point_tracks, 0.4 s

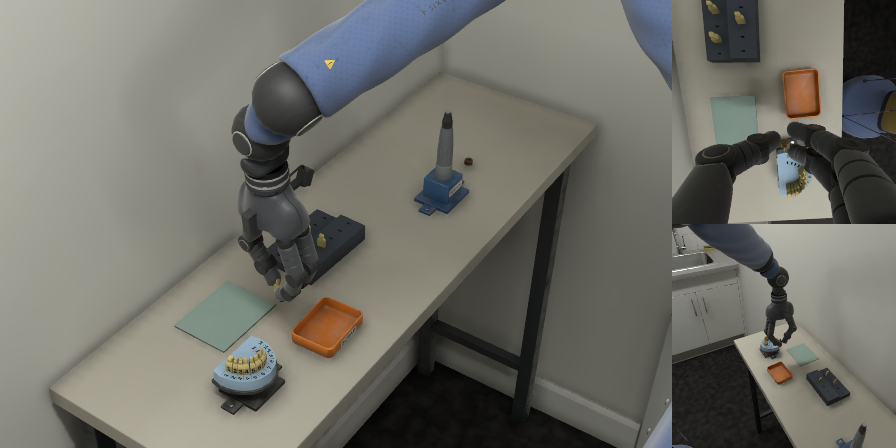R -81 79 1514, 5 75 66, 75 40 -52, 7, tips 0 -15 176, 15 13 177, -15 16 178. Base. Camera 1126, 0 -79 -62
0: (271.4, 214.8, 1.435)
1: (272.5, 273.6, 1.521)
2: (286.0, 281.7, 1.506)
3: (0.000, -0.015, 0.176)
4: (0.015, 0.013, 0.177)
5: (-0.015, 0.016, 0.178)
base: (0.000, 0.000, 0.000)

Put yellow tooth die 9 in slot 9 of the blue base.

0: (260.6, 238.4, 1.403)
1: (260.0, 299.2, 1.486)
2: (273.6, 301.2, 1.482)
3: (0.000, -0.013, 0.175)
5: (-0.015, 0.012, 0.176)
